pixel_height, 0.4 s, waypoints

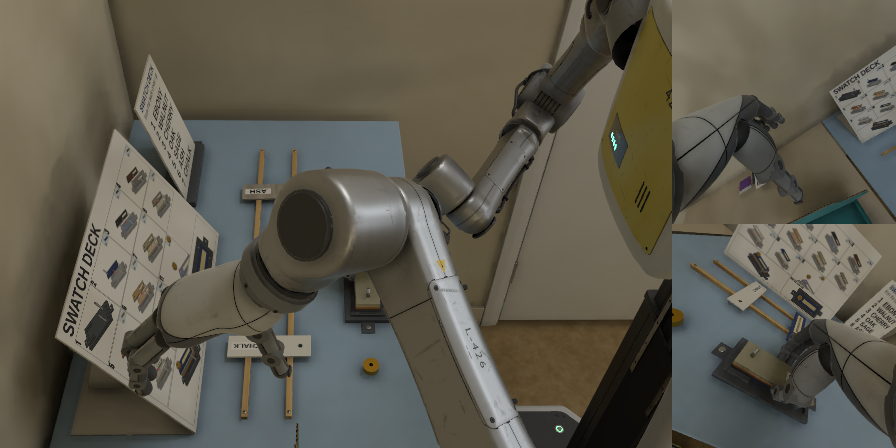R 80 1034 863, -3 100 -1, -100 -3 -1, 38, tips 14 23 134, 26 77 135, 7 78 135, -11 47 60. L -98 597 387, 0 100 0, 100 0 2, 104, tips 9 10 133, 25 -112 135, 6 -113 135, -11 -113 131. Base. Camera 1076, 2 73 69, 100 -2 0

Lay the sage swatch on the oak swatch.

R365271039500500500485t499503500i500498500m500499500r500499500 L215359479 B500500500
